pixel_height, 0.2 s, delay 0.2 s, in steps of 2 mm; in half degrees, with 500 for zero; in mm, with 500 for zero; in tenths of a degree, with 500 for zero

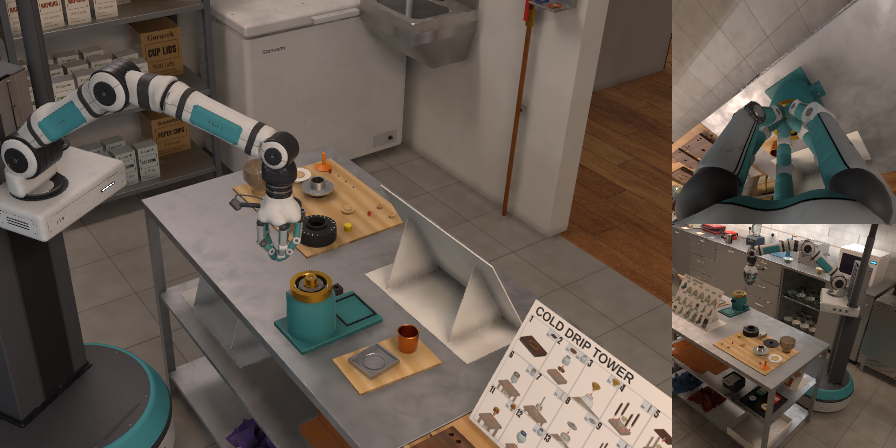R -121 1134 1636, -3 99 -12, 83 9 55, 5, tips 0 -10 147, 11 -3 147, 6 9 147, -6 9 147, -10 -3 147. Base. Camera 2146, 1 54 84, 100 -1 0

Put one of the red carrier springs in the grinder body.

R277252506500500500495t501508496i486506491m491488491r512488490l510503494 B520488499
